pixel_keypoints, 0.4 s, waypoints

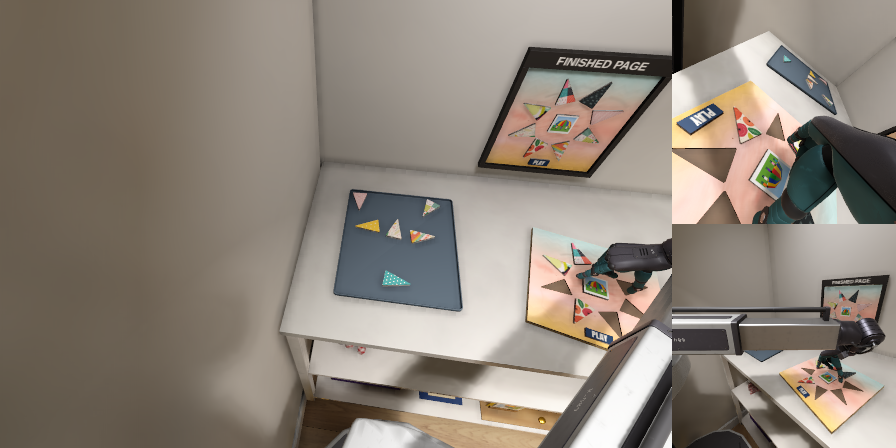R 658 142 808, 2 64 77, -93 -26 24, 66, tips 15 -9 122, 16 103 119, 6 40 95, -9 31 78, -18 32 70. Base. Camera 770, 0 -62 -78

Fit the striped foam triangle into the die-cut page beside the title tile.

R788543504776589507739573509t500504500i500495502m500496491r500500499l500500500 B500500500
